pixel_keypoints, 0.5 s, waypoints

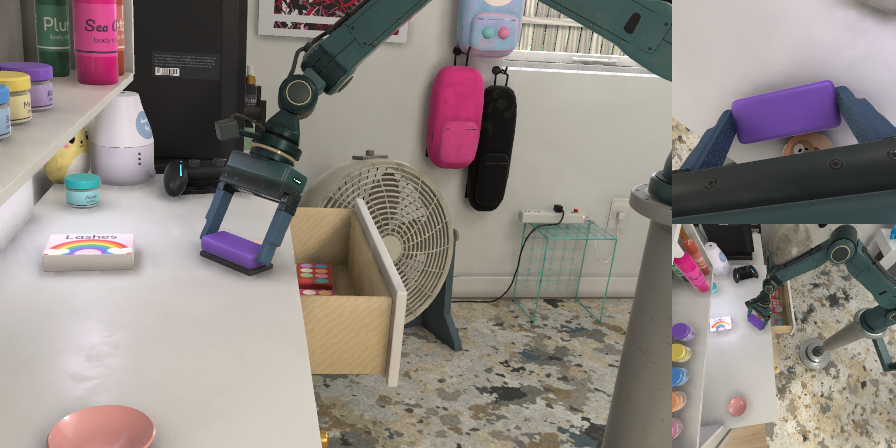R -135 27 997, -37 92 -10, -77 -25 58, 99. Camera 1163, 7 -94 -32

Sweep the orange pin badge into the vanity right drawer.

R499396555474521566444486582
